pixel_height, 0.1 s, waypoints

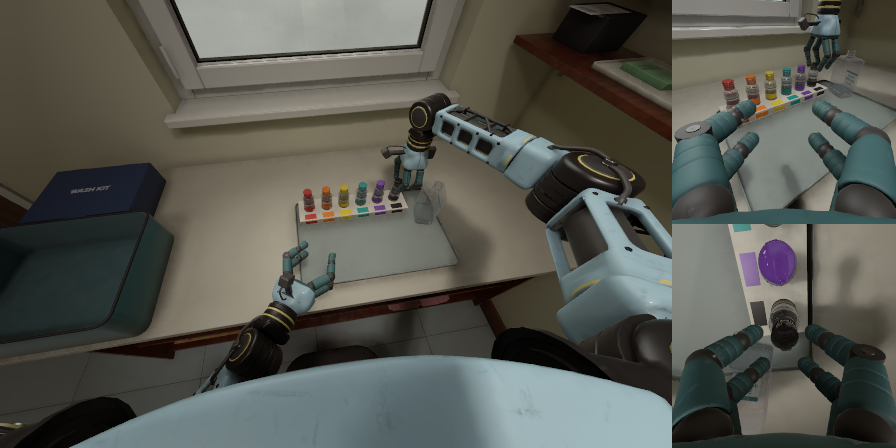R 210 500 492, 0 100 1, -7 -1 100, 38, tips 19 -27 131, 19 27 131, -19 22 130, -19 -22 130. L -43 465 221, 41 16 90, 91 0 -41, 52, tips 19 34 131, 19 -34 131, -19 -34 131, -19 34 131. Base. Head -8 56. Camera 606, 0 83 56, 100 0 0

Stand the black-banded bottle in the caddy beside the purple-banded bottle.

R412171156500500500499t500500501i500500500m500504501r500496501 L316256141500499500501t500500500i500500500m500500500r500500500 B500500500 E498499
